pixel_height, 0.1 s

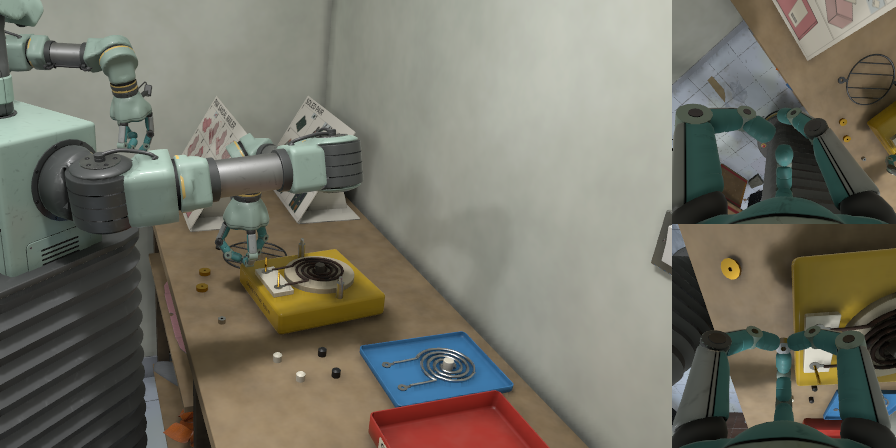R -143 658 1272, 0 100 0, 99 0 -13, 11, tips 0 -14 131, 12 6 132, -11 6 132. L -435 517 1554, 13 97 22, 95 -18 23, 10, tips 0 -1 147, 16 -9 108, -17 -9 108. Base. Camera 756, 3 40 92, 100 -8 0

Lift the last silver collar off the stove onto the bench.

R225281055500516500489t500503498i495498497m505497497 Lt500500500i500500500m500500500 B500500500
